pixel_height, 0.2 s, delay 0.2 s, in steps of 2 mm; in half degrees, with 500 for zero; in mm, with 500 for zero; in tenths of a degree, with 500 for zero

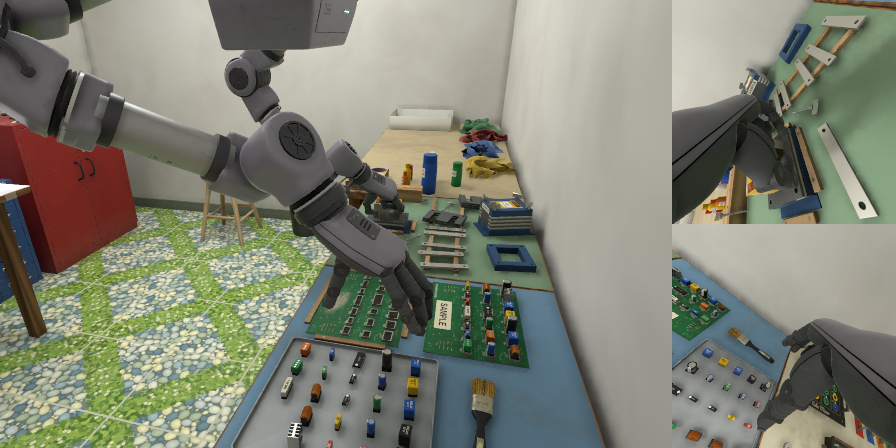R 42 317 467, 0 100 0, 96 0 -27, 96, tips 15 -12 123, 26 105 124, 5 106 125, -16 106 122, -40 102 103. L 127 478 1158, 8 93 35, -99 4 14, 17, tips 16 -24 108, 23 -68 110, 5 -44 74, -11 -40 66, -27 -38 60. Base. Camera 1316, -1 40 92, 100 2 0

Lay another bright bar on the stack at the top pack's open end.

R374305500t500500500 L381216418514514524499t500501500i500500499m500500499r500500499l500500499 B500500500
